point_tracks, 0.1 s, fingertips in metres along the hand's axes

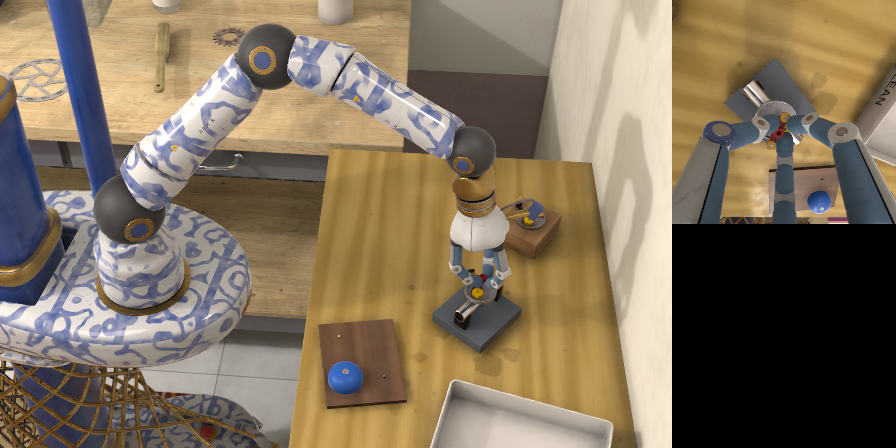R 242 87 1546, 18 77 61, -38 63 -68, 9, tips 0 -14 145, 10 6 145, -10 7 145. Base. Camera 2143, 0 -71 -71
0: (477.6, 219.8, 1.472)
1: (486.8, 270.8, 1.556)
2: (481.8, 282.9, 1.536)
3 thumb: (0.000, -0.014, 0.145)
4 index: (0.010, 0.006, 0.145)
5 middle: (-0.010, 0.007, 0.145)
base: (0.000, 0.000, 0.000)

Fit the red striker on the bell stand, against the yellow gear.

0: (476.8, 223.0, 1.477)
1: (485.2, 275.5, 1.557)
2: (481.8, 283.8, 1.544)
3 thumb: (0.000, -0.007, 0.143)
4 index: (0.010, 0.004, 0.144)
5 middle: (-0.008, 0.000, 0.142)
